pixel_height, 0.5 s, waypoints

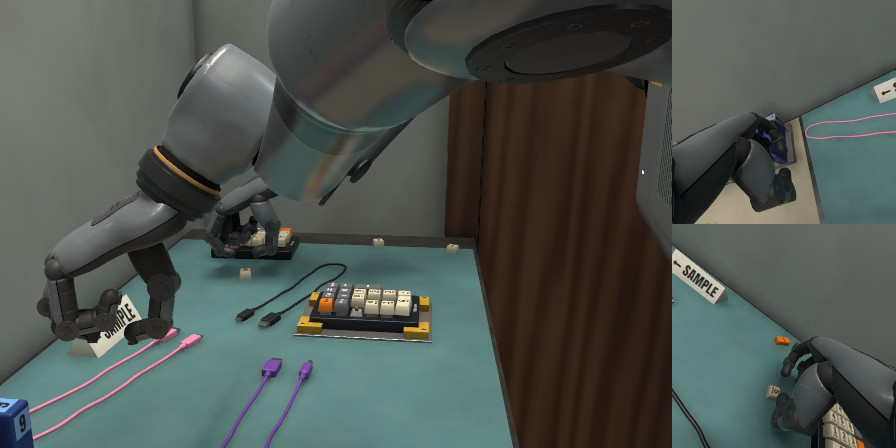R -139 317 994, 0 100 -1, -98 0 17, 12, tips 17 26 107, 26 67 109, 6 44 75, -13 40 67. L -184 239 517, -1 100 0, 99 1 16, 9, tips 17 -28 108, 26 -64 109, 6 -44 74, -13 -40 67. Camera 348, 0 26 97, 100 0 0

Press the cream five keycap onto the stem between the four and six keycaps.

R244275001500492500497t500502500i500498500m500500500r500500500 L111344109500502500501t500500500i500501500m500500500r500500499
